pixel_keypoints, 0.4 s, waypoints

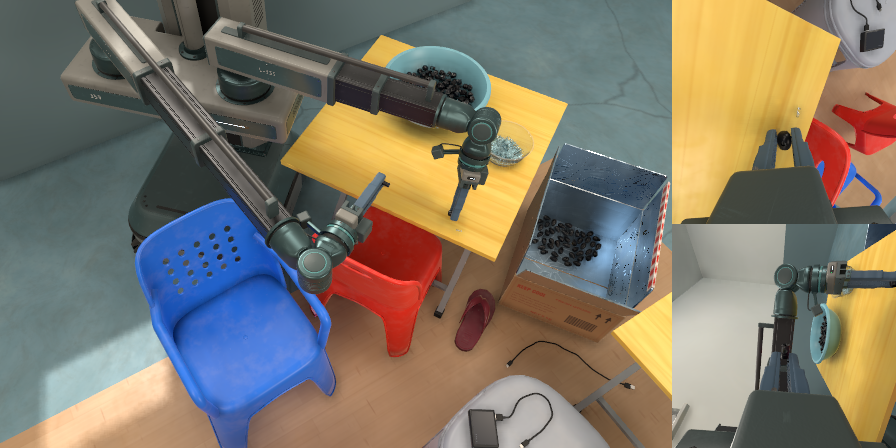R 86 -84 1117, 52 -71 48, -1 55 83, 8. L 287 -28 1355, -14 77 62, -10 62 -78, 17. Camera 1693, 2 -55 -84

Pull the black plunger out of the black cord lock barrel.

R512500500542431503541440497 L637434492623496502623484496
